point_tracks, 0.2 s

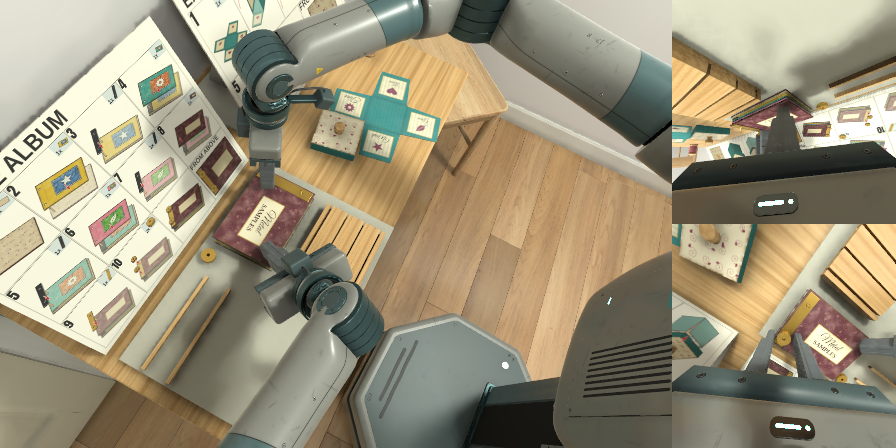R -125 -96 784, -13 42 90, 2 91 -42, 35. L -114 46 721, -49 -26 83, -82 47 -34, 0. Base. Camera 732, 13 -42 -90
0: (266.4, 131.3, 0.677)
1: (267.9, 158.6, 0.796)
2: (266.4, 184.2, 0.772)
10: (297.9, 275.7, 0.622)
11: (263.0, 252.8, 0.718)
12: (273.3, 247.0, 0.725)
base: (0.000, 0.000, 0.000)

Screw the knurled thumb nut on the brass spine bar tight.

0: (266.0, 131.5, 0.677)
1: (263.4, 158.9, 0.795)
2: (270.5, 183.9, 0.775)
10: (297.4, 276.3, 0.625)
11: (262.9, 254.0, 0.721)
12: (273.3, 248.2, 0.728)
